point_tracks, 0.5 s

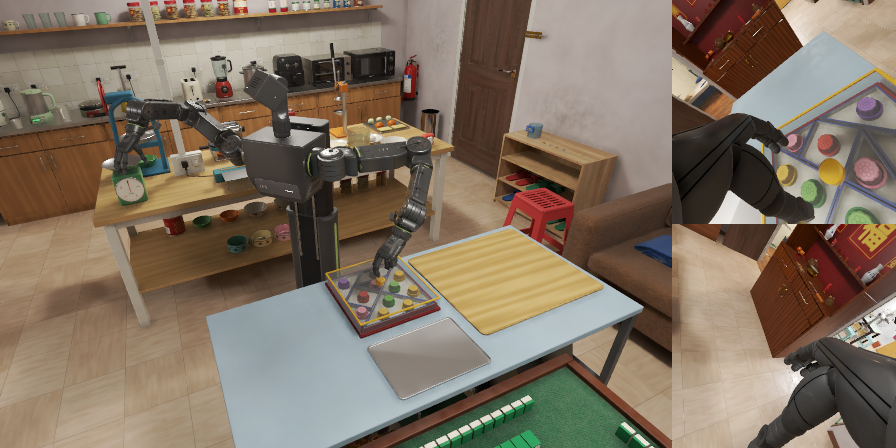R -723 -207 1473, 4 86 50, -44 47 -76, 81, tips 13 -10 103, 18 89 104, 3 90 105, -11 90 102, -24 88 86. L 161 143 1321, 4 86 51, 79 -34 51, 64, tips 12 -1 105, 20 -78 106, 5 -78 106, -8 -34 53, -18 -32 49. Base. Camera 934, -4 -86 -50
0: (123.7, 133.0, 1.412)
1: (145.1, 160.5, 1.511)
2: (122.1, 170.7, 1.434)
3: (0.013, -0.010, 0.103)
4: (0.018, 0.089, 0.104)
5: (0.003, 0.090, 0.105)
6: (-0.011, 0.090, 0.102)
7: (-0.024, 0.088, 0.086)
10: (385.7, 235.9, 1.260)
11: (394.1, 262.2, 1.343)
12: (375.2, 272.6, 1.299)
13: (0.012, -0.001, 0.105)
14: (0.020, -0.078, 0.106)
15: (0.005, -0.078, 0.106)
16: (-0.008, -0.034, 0.053)
17: (-0.018, -0.032, 0.049)
base: (0.000, 0.000, 0.000)

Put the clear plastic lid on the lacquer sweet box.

0: (123.7, 133.0, 1.411)
1: (145.1, 160.6, 1.510)
2: (122.1, 170.7, 1.433)
10: (414.1, 244.4, 1.150)
11: (421.3, 272.4, 1.233)
12: (401.6, 284.1, 1.190)
13: (0.012, 0.000, 0.105)
16: (-0.008, -0.034, 0.055)
17: (-0.018, -0.033, 0.049)
